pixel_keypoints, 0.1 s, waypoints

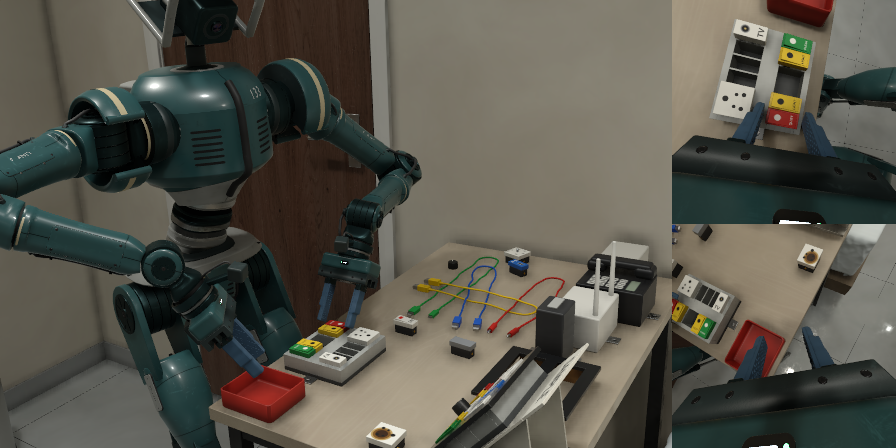R -127 210 1175, 62 73 29, 7 32 -94, 50. L 1 183 1461, -26 95 -15, -82 -14 55, 53. Base. Camera 691, -6 -95 -32

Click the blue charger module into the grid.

R368619501420683500419716500 L519528494491613491517622496 B500500500
